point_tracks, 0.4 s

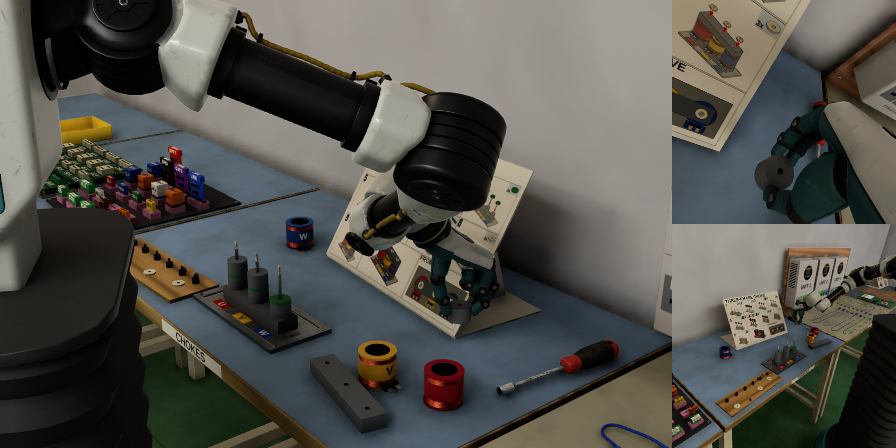R 184 120 1306, 2 93 36, 95 -13 29, 25, tips 15 26 124, 24 67 125, 6 65 125, -10 42 56, -22 42 51. Base. Camera 663, -1 -94 -35
0: (462.6, 228.2, 1.263)
1: (445.9, 306.5, 1.299)
2: (473.7, 301.8, 1.312)
3: (0.015, 0.026, 0.124)
4: (0.024, 0.067, 0.125)
5: (0.006, 0.065, 0.125)
6: (-0.010, 0.042, 0.056)
7: (-0.022, 0.042, 0.051)
base: (0.000, 0.000, 0.000)

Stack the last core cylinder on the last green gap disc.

0: (399.4, 195.9, 1.283)
1: (390.3, 274.2, 1.317)
2: (406.3, 269.4, 1.333)
3: (0.016, 0.042, 0.120)
4: (0.022, 0.058, 0.123)
5: (0.006, 0.058, 0.123)
6: (-0.010, 0.043, 0.055)
7: (-0.021, 0.041, 0.051)
